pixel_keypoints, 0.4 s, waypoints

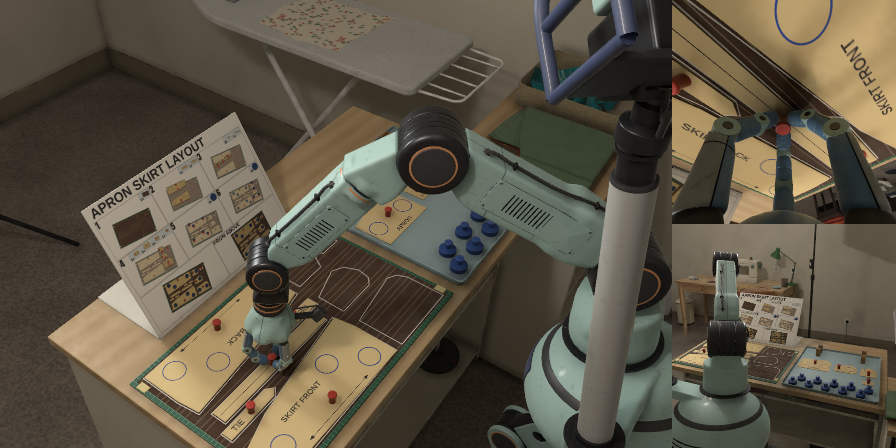R -122 257 1358, -3 75 66, -37 61 -70, 15, tips 0 -16 146, 13 7 146, -14 8 146. Base. Camera 1126, 0 -74 -67

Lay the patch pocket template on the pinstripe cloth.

R435615485445660495429699477t500484500i516510500m486508500 B500500500
